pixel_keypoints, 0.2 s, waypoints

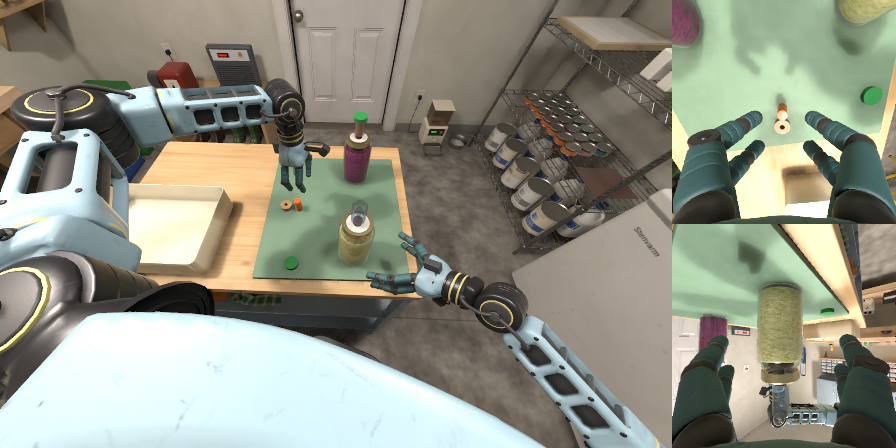R 128 85 531, -68 -24 69, -65 64 -41, 112, tips 19 -66 131, 19 66 131, -19 66 131, -19 -66 131. L -104 -126 637, 0 54 84, -18 82 -54, 44, tips 19 29 131, 19 -30 131, -19 -30 131, -19 30 131. Base. Head 21 57. Camera 1430, 0 -54 -84

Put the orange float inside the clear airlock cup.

Rt500500500i500501500m500501500r500501500 L458403577462459572466439561i500500501m500500500r500501500 B500500500
